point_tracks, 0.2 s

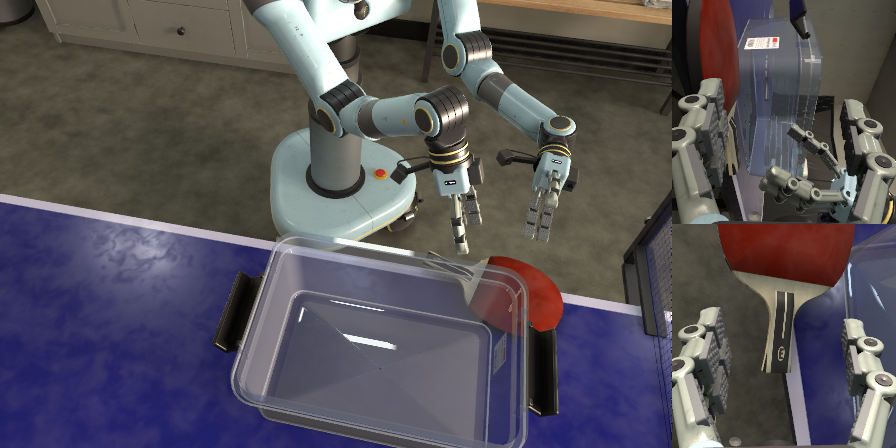R 226 21 986, 27 86 44, -30 50 -81, 80. L 370 -5 1010, -34 75 -57, 1 -60 -80, 80. Camera 885, 1 -61 -79
0: (452.4, 173.2, 0.934)
1: (467.7, 220.6, 1.026)
2: (461.1, 250.3, 0.946)
10: (550.0, 173.6, 1.079)
11: (550.5, 202.6, 0.970)
12: (533.8, 236.7, 1.050)

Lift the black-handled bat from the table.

0: (452.6, 173.6, 0.934)
1: (467.9, 221.0, 1.027)
2: (461.3, 250.7, 0.946)
10: (546.7, 180.6, 1.096)
11: (546.9, 209.9, 0.987)
12: (530.7, 242.9, 1.067)
